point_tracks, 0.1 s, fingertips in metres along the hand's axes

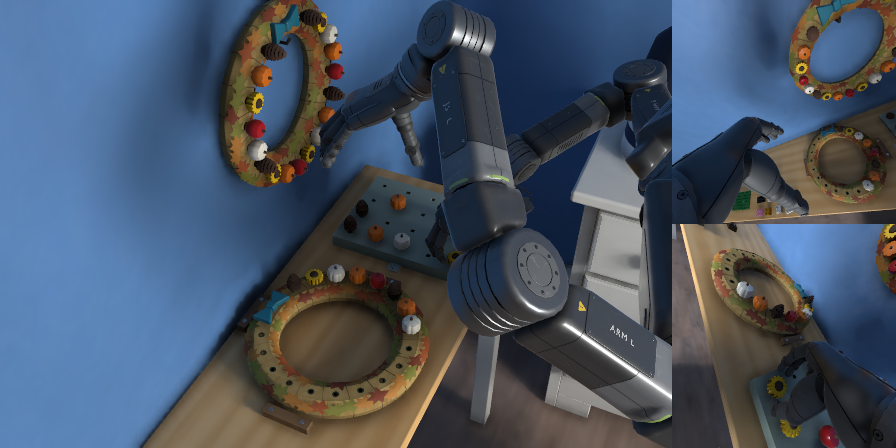R 234 56 1553, 5 75 66, -98 17 -12, 42, tips 15 18 124, 24 75 125, 6 75 125, -10 40 66, -21 39 60. L 53 -96 1098, 5 75 66, 97 12 -21, 96, tips 15 12 123, 21 -106 124, 4 -106 125, -13 -107 122, -28 -104 102. Base. Camera 1139, -5 -75 -66
0: (458.7, 204.5, 1.474)
1: (470.5, 249.0, 1.557)
2: (440.1, 254.5, 1.549)
3 thumb: (0.015, 0.018, 0.124)
4 index: (0.024, 0.075, 0.125)
5 middle: (0.006, 0.075, 0.125)
6 ring: (-0.010, 0.040, 0.066)
7 little: (-0.021, 0.039, 0.060)
10: (371.4, 77.4, 1.019)
11: (415.1, 157.5, 1.086)
12: (332.3, 149.2, 1.110)
13 thumb: (0.015, 0.012, 0.123)
14 index: (0.021, -0.106, 0.124)
15 middle: (0.004, -0.106, 0.125)
16 ring: (-0.013, -0.107, 0.122)
17 little: (-0.028, -0.104, 0.102)
base: (0.000, 0.000, 0.000)

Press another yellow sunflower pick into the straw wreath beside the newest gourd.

0: (458.5, 207.9, 1.480)
1: (468.1, 252.3, 1.562)
2: (442.2, 257.1, 1.556)
3 thumb: (0.015, 0.023, 0.124)
4 index: (0.024, 0.071, 0.125)
5 middle: (0.006, 0.070, 0.125)
7 little: (-0.021, 0.039, 0.059)
10: (371.4, 77.4, 1.019)
11: (415.1, 157.5, 1.086)
12: (332.3, 149.3, 1.110)
